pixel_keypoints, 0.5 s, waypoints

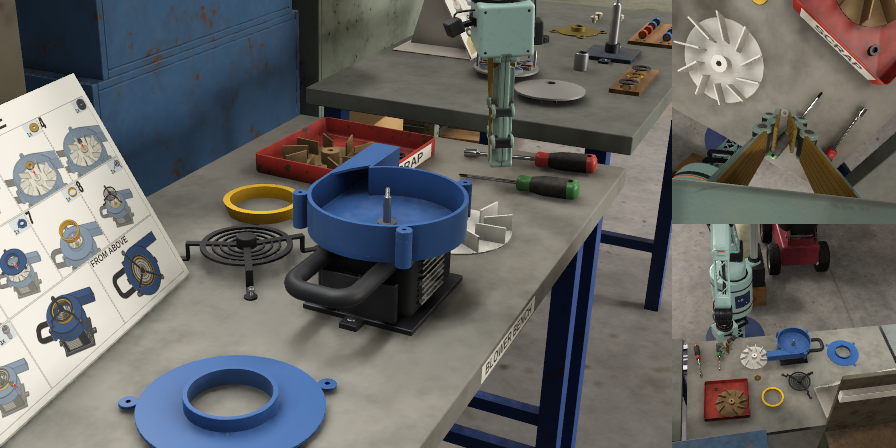R 259 -117 1577, 5 92 40, 1 -40 92, 14. Base. Camera 603, 0 -92 -40

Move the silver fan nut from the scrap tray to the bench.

R671303485683419477689411473 B500500500
